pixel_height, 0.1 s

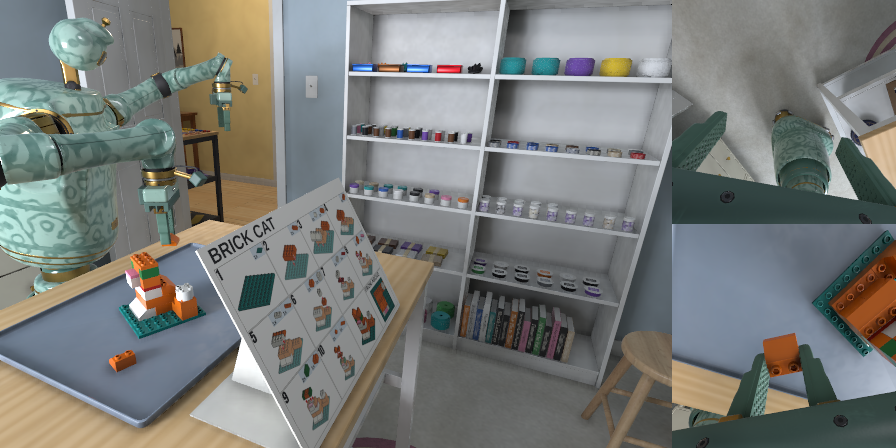R -367 344 857, 1 100 0, 14 0 -99, 30. L -416 187 1585, -1 100 0, 42 1 -91, 110. Base. Camera 462, 1 34 94, 100 -2 0

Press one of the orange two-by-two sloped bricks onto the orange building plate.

R163234127499519500470 L223125274 B500500500
